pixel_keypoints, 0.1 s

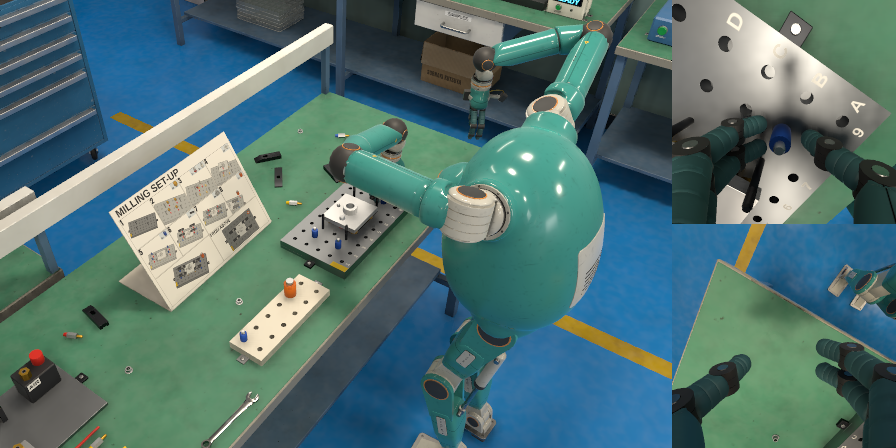R 426 -298 2089, -2 75 66, -4 66 -75, 56, tips 0 -37 145, 12 35 147, -12 35 146. L 146 -80 2004, -6 75 66, 99 10 -2, 29, tips 0 24 145, 12 -23 147, -12 -22 147. Base. Camera 1311, 1 -75 -66

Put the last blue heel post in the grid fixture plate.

Rt500500500i500500500m500501500 L552409499555459499541456499t500500500i500500500m500500500 B500500500
